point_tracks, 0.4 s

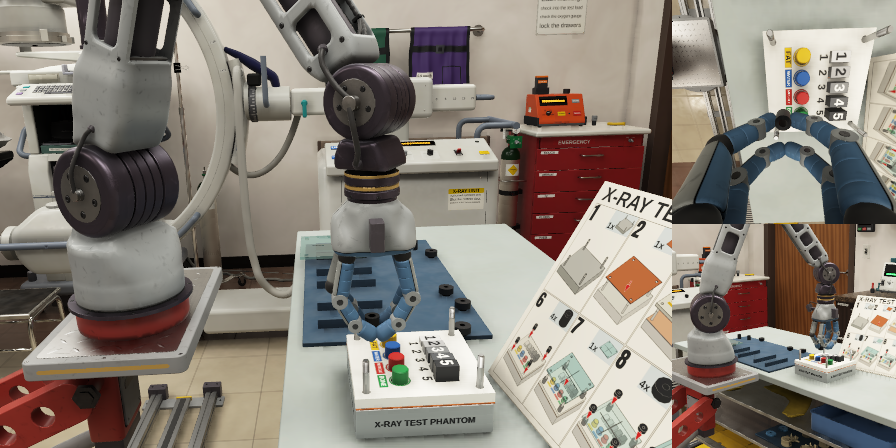R 44 115 627, 3 96 27, 100 -4 3, 11, tips 19 -14 146, 18 13 146, -18 6 144, -18 -5 143. Base. Camera 405, -3 -96 -26
0: (371.4, 222.2, 0.594)
1: (359.5, 323.0, 0.626)
2: (386.7, 321.7, 0.627)
3: (0.019, -0.014, 0.146)
4: (0.018, 0.013, 0.146)
5: (-0.018, 0.006, 0.144)
6: (-0.018, -0.005, 0.143)
base: (0.000, 0.000, 0.000)

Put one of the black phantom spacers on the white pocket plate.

0: (363.9, 238.3, 0.557)
1: (356.6, 344.9, 0.587)
2: (375.0, 344.1, 0.588)
3: (0.019, -0.002, 0.141)
4: (0.018, -0.003, 0.139)
5: (-0.018, -0.003, 0.139)
6: (-0.018, 0.004, 0.139)
